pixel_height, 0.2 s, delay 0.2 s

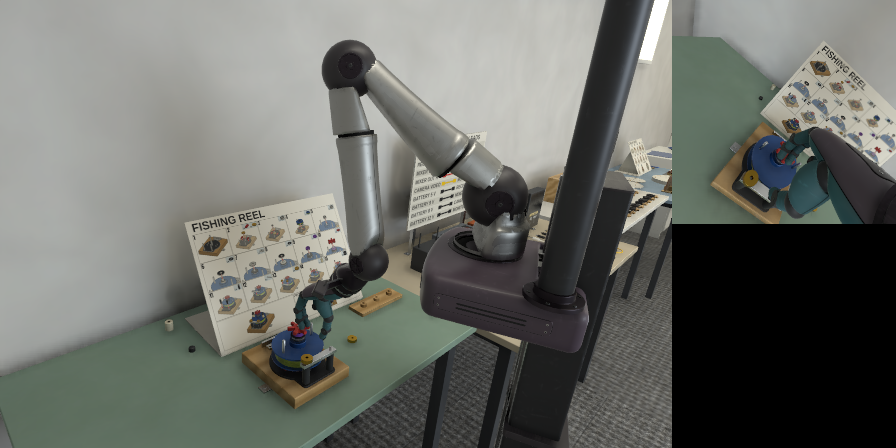R -17 568 845, -3 100 2, -74 -3 67, 40, tips 15 19 124, 24 74 125, 6 74 125, -10 40 66, -22 39 59. Base. Camera 732, 2 35 94, 100 -6 0

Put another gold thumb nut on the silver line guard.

R331319137500462498501t500500500i500500500m500500500r500500500l500500500 B500500500
